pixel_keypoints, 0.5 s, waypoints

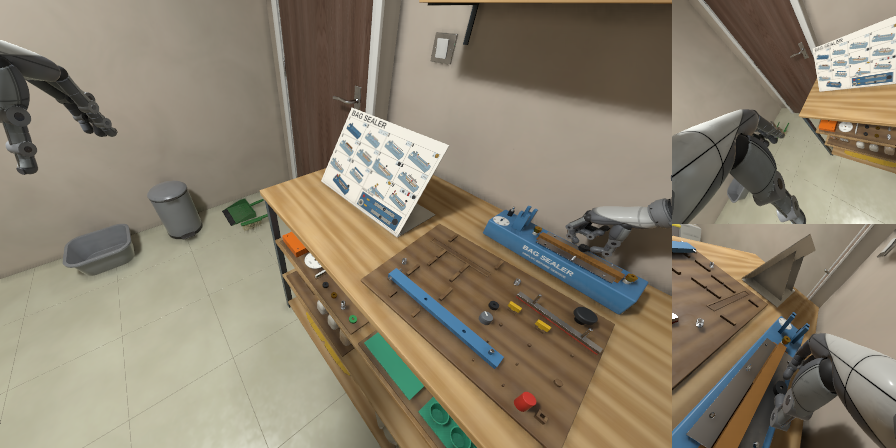R 650 59 690, -1 74 67, -60 -54 59, 13, tips 16 30 122, 18 72 123, 6 47 80, -11 44 71. L -374 -113 372, 0 76 65, -6 64 -76, 104, tips 9 10 133, 25 -112 135, 6 -113 135, -11 -113 131. Base. Camera 567, 0 -76 -65

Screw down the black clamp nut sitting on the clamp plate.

R778479498751536502740528494t500500500i500499500m500500500r500500500 L167226498
